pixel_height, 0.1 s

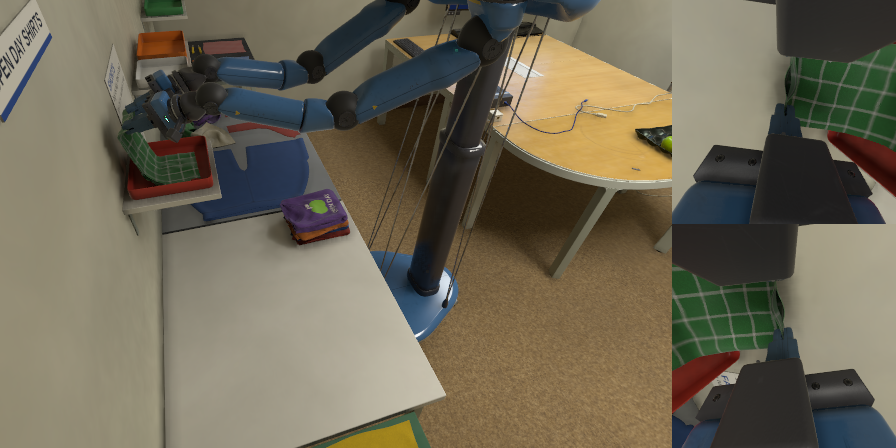R -519 495 954, -81 32 -49, -29 -95 -13, 2. L -491 495 868, -95 32 -6, 32 95 6, 2. Base. Camera 1023, 2 68 73, 100 -3 0

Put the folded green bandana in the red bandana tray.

R131113519502499497498 L130129519502500497498 B500500500
